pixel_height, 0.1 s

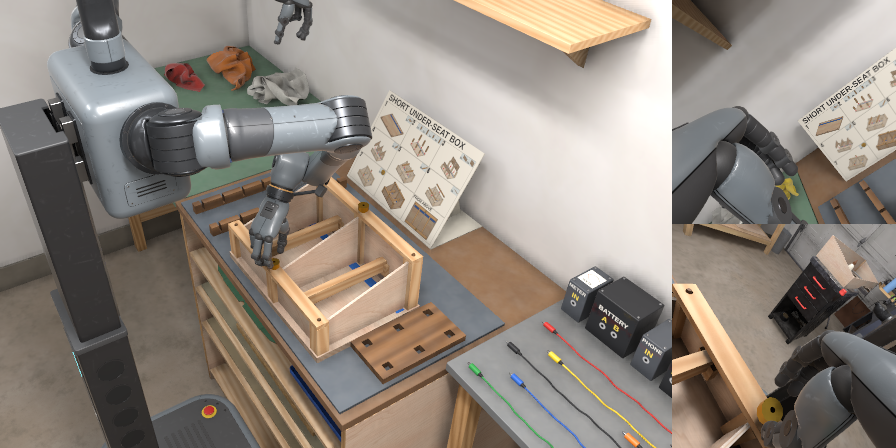R -140 1028 1169, 0 100 0, -51 0 -86, 38, tips 17 19 123, 26 74 125, 6 74 125, -13 40 66. L -95 685 1648, 1 100 0, -83 0 -55, 54, tips 17 13 122, 24 -58 126, 6 -57 124, -12 -33 68. Base. Camera 1196, 0 62 78, 100 -1 0

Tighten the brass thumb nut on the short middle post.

R272254167500444500499t500500500i500500500m500500499r500500500 L297033510500500500499t500500500i500500500m500500500r500499500 B500500500
